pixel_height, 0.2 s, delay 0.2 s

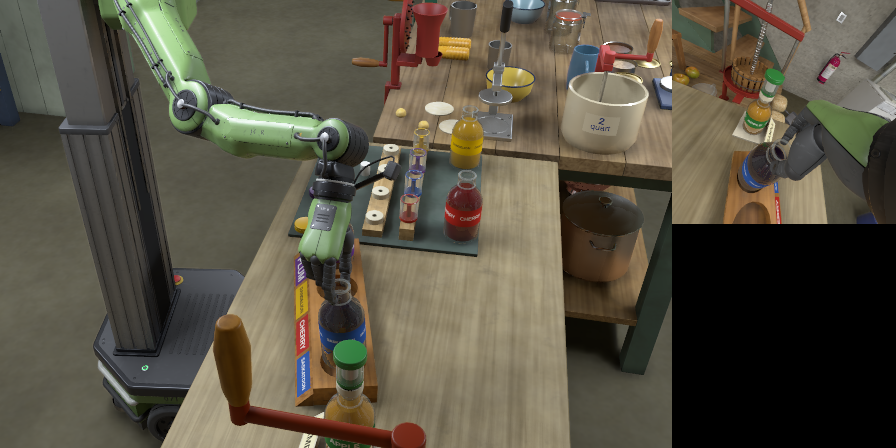R -2 741 844, 11 99 -5, -40 0 -92, 18, tips 17 23 124, 16 68 126, 6 45 62, -10 44 56. Base. Camera 941, 0 59 81, 100 1 0

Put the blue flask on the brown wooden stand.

R336288197500501499485t502521495i502479494m500500500r500500500 B500500500
